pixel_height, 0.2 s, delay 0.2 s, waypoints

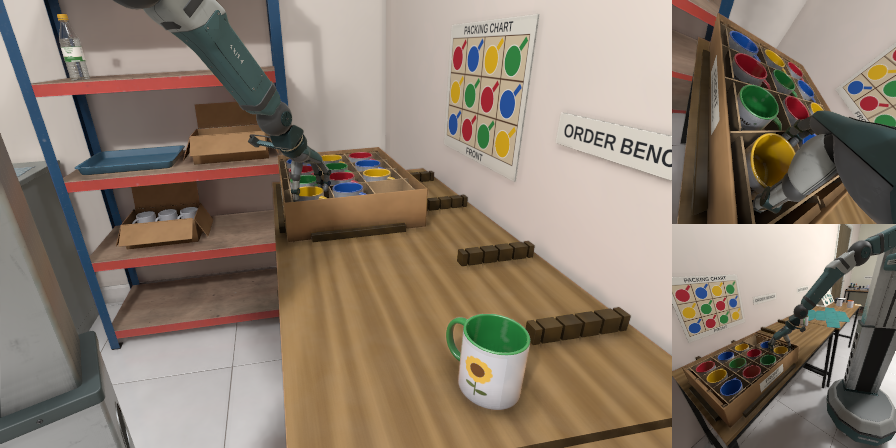R -84 343 983, -1 100 1, 61 0 79, 86, tips 15 -4 124, 21 97 125, 4 98 125. Base. Camera 442, -2 41 91, 100 5 0

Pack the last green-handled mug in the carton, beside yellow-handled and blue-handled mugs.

R308188107499500500501t500499500i500501500m500501500
